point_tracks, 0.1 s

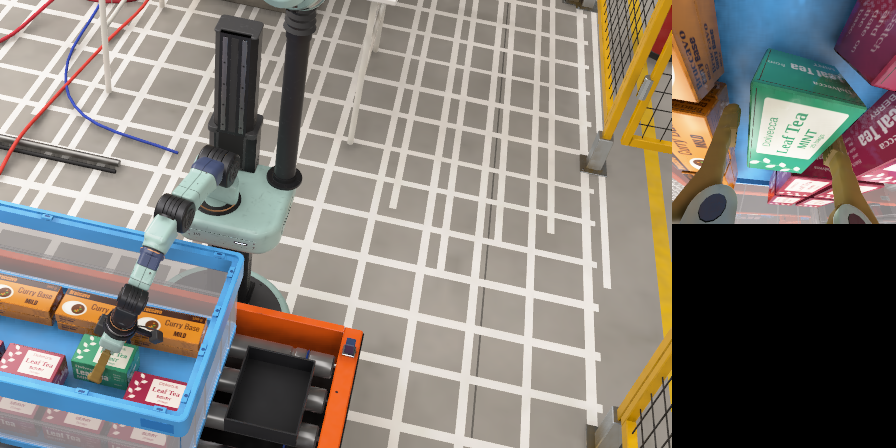R -507 293 1895, -42 63 66, -19 65 -74, 100. Camera 1797, 12 -69 -71
0: (118.5, 326.2, 1.816)
1: (114.8, 335.7, 1.939)
2: (93.8, 377.3, 1.851)

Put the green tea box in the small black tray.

0: (118.4, 330.0, 1.825)
1: (114.5, 339.4, 1.948)
2: (93.9, 381.0, 1.859)
